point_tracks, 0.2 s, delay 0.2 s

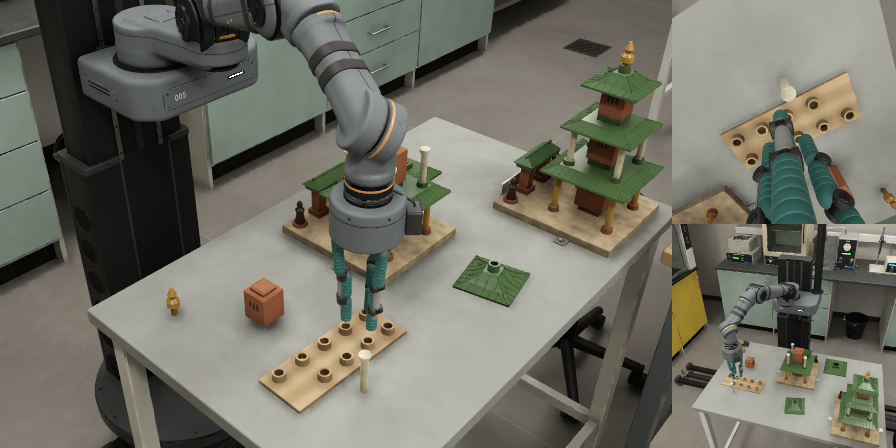R 38 125 1110, -2 82 57, -47 50 -73, 31. Camera 856, 0 -82 -57
0: (364.8, 242.9, 1.042)
1: (369.3, 300.5, 1.129)
2: (353.4, 321.1, 1.092)

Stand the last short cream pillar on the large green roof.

0: (366.8, 272.5, 1.029)
1: (371.6, 329.2, 1.115)
2: (356.1, 350.9, 1.077)
